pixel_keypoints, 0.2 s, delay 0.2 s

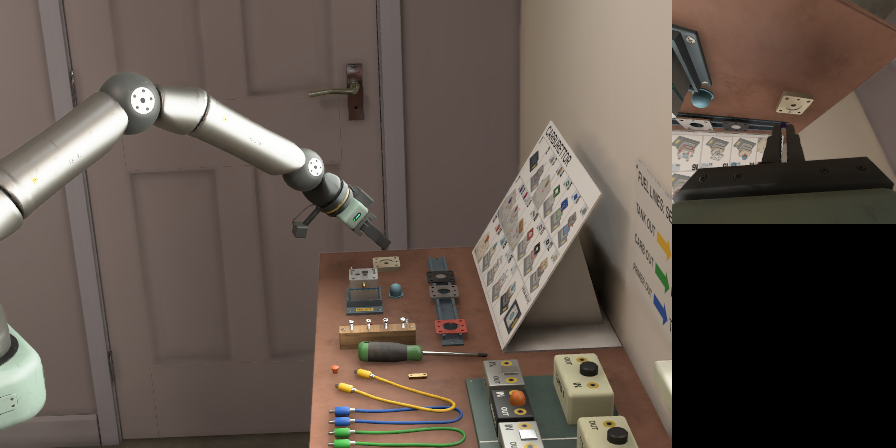R 86 31 2120, 65 58 49, -38 -31 87, 7. Base. Camera 845, -5 -93 -35

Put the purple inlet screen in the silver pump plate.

R482474465529540458527533457 B500500500
